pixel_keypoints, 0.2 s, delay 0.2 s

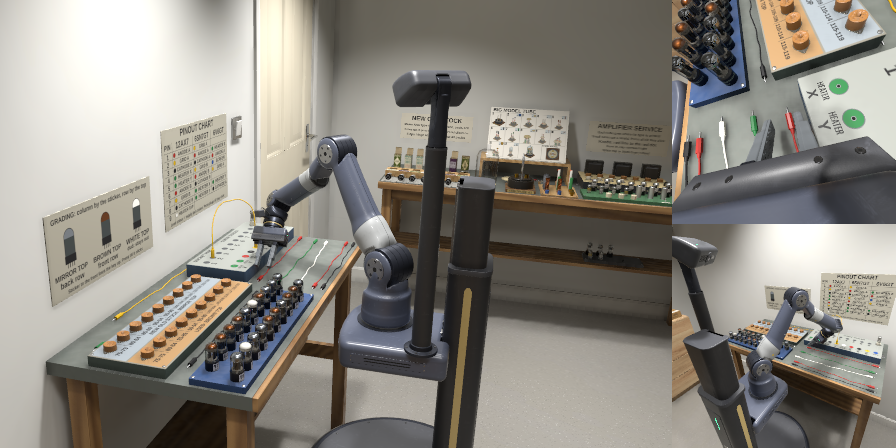R -230 125 2003, -19 88 -43, -97 -9 23, 30. Base. Camera 767, 3 -96 -29

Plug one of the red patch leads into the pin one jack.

R435515500431566500420564498
